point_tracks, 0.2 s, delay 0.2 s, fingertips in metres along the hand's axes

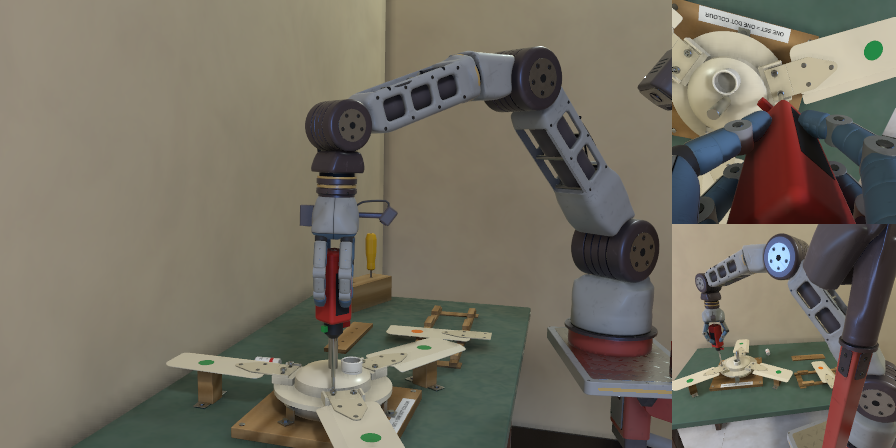R -4 106 1004, -3 99 11, -7 10 -99, 17, tips 19 -15 144, 18 18 145, -18 18 145, -18 -17 145. Base. Camera 1264, 0 -99 -13
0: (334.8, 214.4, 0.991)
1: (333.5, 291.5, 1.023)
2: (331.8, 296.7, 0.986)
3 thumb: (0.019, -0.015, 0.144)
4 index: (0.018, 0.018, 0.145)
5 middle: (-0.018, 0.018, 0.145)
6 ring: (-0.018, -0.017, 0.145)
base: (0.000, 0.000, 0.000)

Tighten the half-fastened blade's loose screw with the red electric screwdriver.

0: (334.7, 219.9, 0.993)
1: (333.2, 297.8, 1.017)
2: (332.1, 301.1, 0.995)
3 thumb: (0.018, 0.021, 0.119)
4 index: (0.018, -0.034, 0.103)
5 middle: (-0.018, -0.034, 0.103)
6 ring: (-0.016, 0.034, 0.103)
